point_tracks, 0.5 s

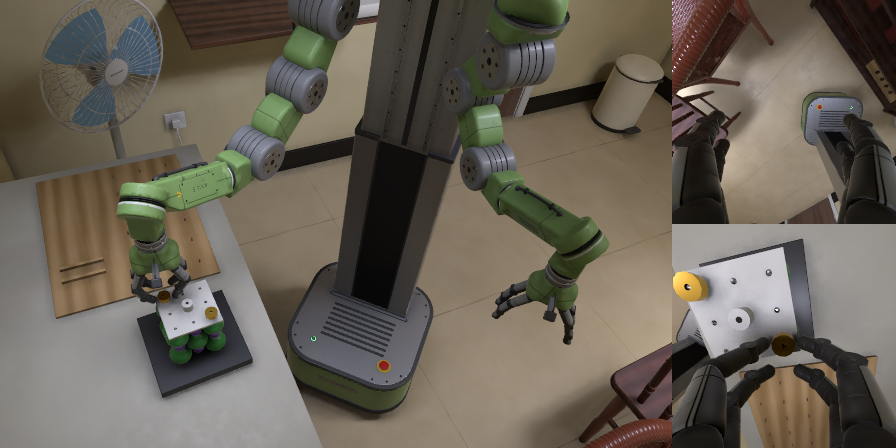R -358 134 1211, -8 67 74, -95 16 -25, 29, tips 18 -23 147, 18 22 147, -18 19 146, -18 -19 146. L 413 200 1226, -8 67 74, -93 -32 19, 126, tips 18 74 147, 18 -74 147, -18 -74 147, -18 74 147. Base. Camera 1993, 8 -67 -74
0: (153.0, 250.9, 1.122)
1: (173.9, 285.5, 1.217)
2: (149.5, 290.1, 1.205)
3: (0.018, -0.023, 0.147)
4: (0.018, 0.022, 0.147)
5: (-0.018, 0.019, 0.146)
6: (-0.018, -0.019, 0.146)
10: (552.7, 284.7, 1.137)
11: (498.2, 306.3, 1.240)
12: (567.3, 331.1, 1.212)
13: (0.018, 0.074, 0.147)
14: (0.018, -0.074, 0.147)
15: (-0.018, -0.074, 0.147)
16: (-0.018, 0.074, 0.147)
base: (0.000, 0.000, 0.000)

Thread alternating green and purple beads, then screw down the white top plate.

0: (144.8, 255.3, 1.113)
1: (159.4, 283.0, 1.217)
2: (148.8, 301.9, 1.184)
4: (0.018, 0.023, 0.147)
5: (-0.018, 0.022, 0.147)
6: (-0.018, -0.022, 0.147)
10: (552.8, 284.9, 1.137)
11: (498.1, 306.4, 1.240)
12: (567.3, 331.2, 1.212)
